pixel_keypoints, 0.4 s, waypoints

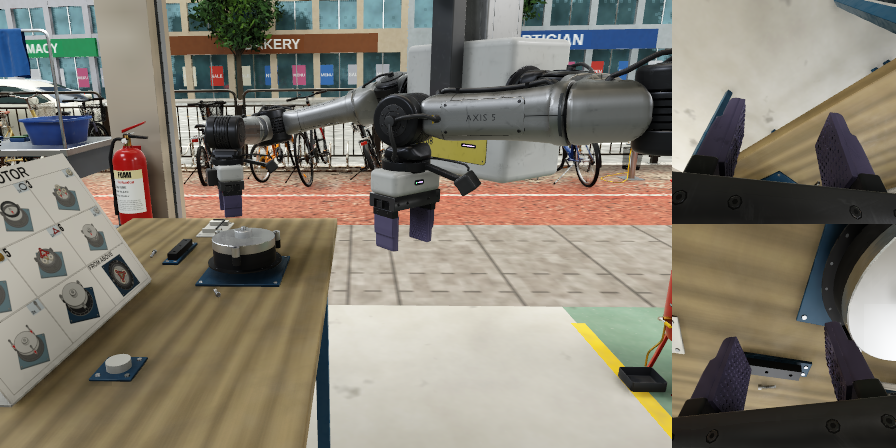R -243 -37 1179, 1 96 27, 35 25 -90, 62. L 103 18 769, 1 96 27, -79 18 -59, 60. Base. Camera 399, -1 -96 -27

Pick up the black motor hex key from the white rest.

R386395546397463544383475545 L569398500 B500500500
